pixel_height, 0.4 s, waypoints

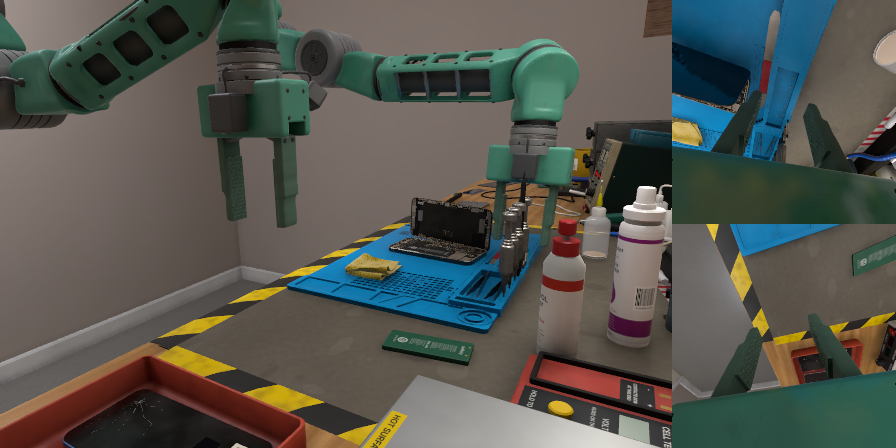R -85 104 467, 0 100 0, 84 0 -54, 61. L 272 191 648, -9 99 -9, 84 3 -54, 56. Camera 228, -1 23 97, 100 4 0

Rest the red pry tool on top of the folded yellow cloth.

R260217124 L516250024
